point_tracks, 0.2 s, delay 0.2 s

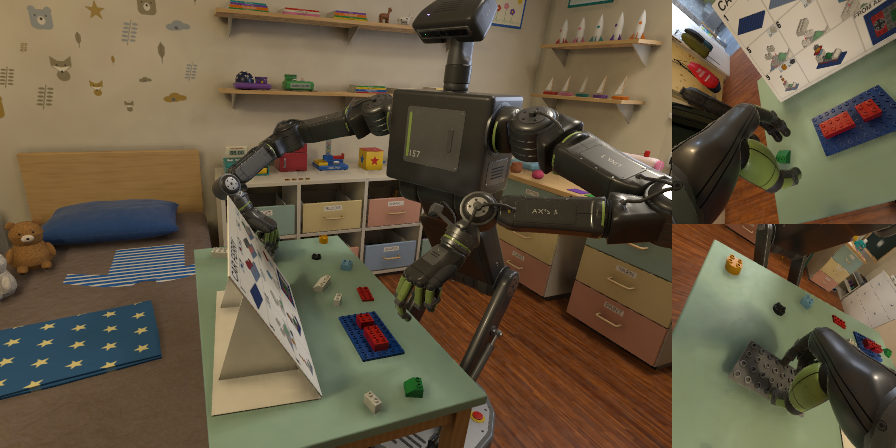R -219 77 1232, -4 94 35, 100 6 -4, 21, tips 15 22 124, 15 72 125, 6 44 68, -10 41 60, -22 40 55. L 163 168 790, -3 94 35, 90 -12 41, 46, tips 15 -16 124, 23 -77 126, 6 -77 125, -10 -40 66, -21 -39 60. Base. Camera 553, 4 -94 -35
0: (263.0, 211.0, 1.190)
1: (257.3, 247.6, 1.233)
2: (270.5, 248.4, 1.231)
3: (0.015, 0.022, 0.124)
4: (0.015, 0.072, 0.125)
5: (0.006, 0.044, 0.068)
6: (-0.010, 0.041, 0.060)
7: (-0.022, 0.040, 0.055)
10: (424.2, 252.6, 0.748)
11: (430.9, 304.4, 0.804)
12: (403.4, 311.6, 0.777)
13: (0.015, -0.016, 0.124)
14: (0.023, -0.077, 0.126)
15: (0.006, -0.077, 0.125)
16: (-0.010, -0.040, 0.066)
17: (-0.021, -0.039, 0.060)
base: (0.000, 0.000, 0.000)

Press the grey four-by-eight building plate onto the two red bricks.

0: (262.9, 208.8, 1.187)
1: (259.6, 245.6, 1.230)
2: (268.1, 246.2, 1.229)
3: (0.016, 0.037, 0.121)
4: (0.017, 0.057, 0.121)
5: (0.006, 0.044, 0.066)
6: (-0.010, 0.042, 0.058)
7: (-0.021, 0.041, 0.053)
10: (424.3, 252.8, 0.748)
11: (430.9, 304.6, 0.804)
12: (403.5, 311.7, 0.776)
15: (0.006, -0.078, 0.125)
